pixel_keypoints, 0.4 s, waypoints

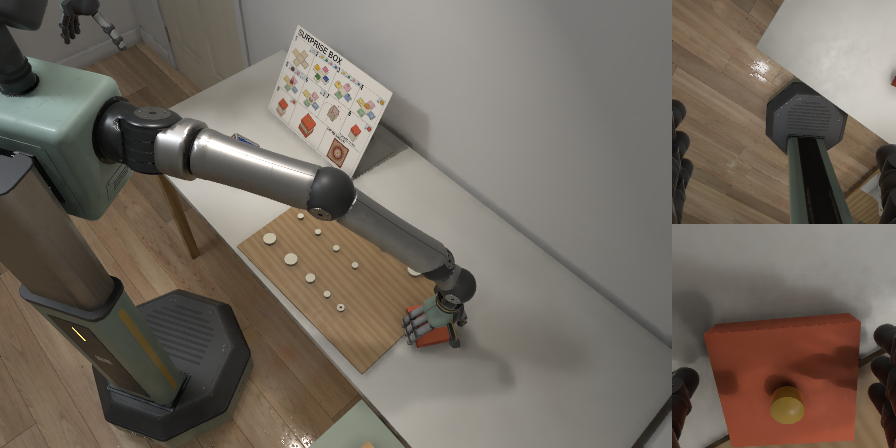R 246 257 1310, -5 54 84, -98 15 -16, 122, tips 0 -71 145, 23 69 147, 0 69 146, -23 69 147. L -631 -485 1382, -1 58 82, 95 26 -17, 126, tips 0 76 145, 23 -74 147, 0 -74 147, -23 -74 147. Base. Camera 1252, 1 -58 -82

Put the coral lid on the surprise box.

R608626506625645507568662505t500500499i500499500m500500500r500499500 L243160500285232500237215500 B500500500
